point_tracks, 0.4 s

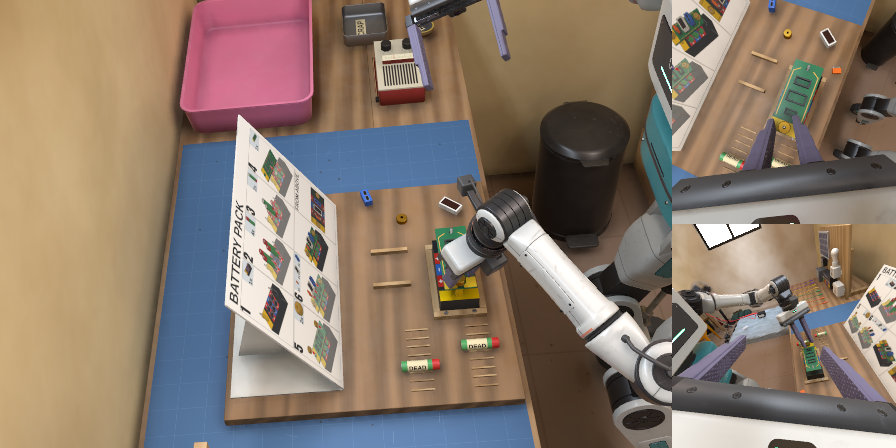R 217 -264 1414, 17 94 -30, -86 29 41, 128. L 211 86 1437, -11 38 92, 84 -45 29, 29. Base. Camera 1266, -9 -66 -75
0: (449.2, 4.8, 1.450)
1: (505.8, 49.8, 1.384)
2: (424.1, 81.9, 1.445)
10: (477.0, 248.5, 1.327)
11: (469.8, 266.4, 1.444)
12: (446.6, 280.0, 1.430)
base: (0.000, 0.000, 0.000)

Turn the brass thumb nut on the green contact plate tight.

0: (449.1, 4.7, 1.451)
1: (505.7, 49.7, 1.384)
2: (424.0, 81.8, 1.445)
10: (460.5, 228.6, 1.347)
11: (470.0, 267.4, 1.445)
12: (447.4, 281.5, 1.429)
